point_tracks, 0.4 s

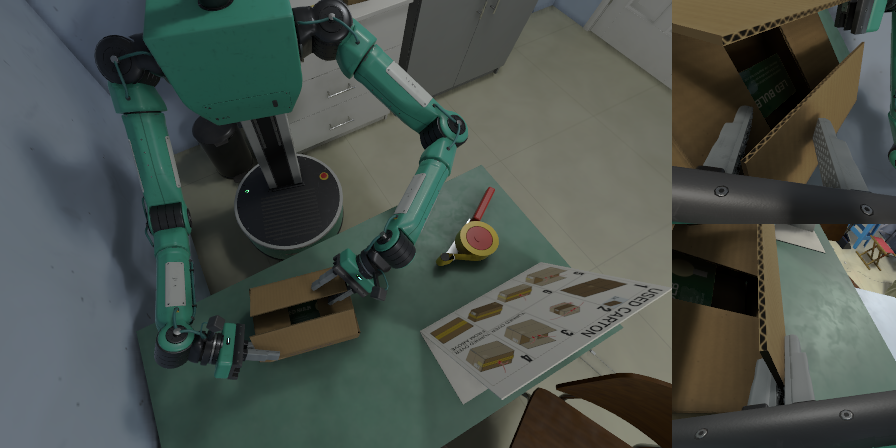R -143 297 697, 91 23 34, 20 47 -86, 3. L -28 168 744, -76 55 34, -64 -67 -36, 50. Base. Camera 1658, -3 -41 -91
0: (218.4, 347.6, 0.656)
1: (272.7, 347.9, 0.707)
2: (273.0, 356.3, 0.687)
10: (362.4, 266.9, 0.704)
11: (314.0, 282.8, 0.731)
12: (332.7, 299.6, 0.757)
base: (0.000, 0.000, 0.000)

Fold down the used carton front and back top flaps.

0: (219.7, 347.2, 0.658)
1: (273.0, 343.8, 0.720)
2: (274.1, 358.9, 0.685)
10: (362.2, 267.2, 0.706)
11: (313.8, 283.1, 0.733)
12: (333.6, 300.5, 0.760)
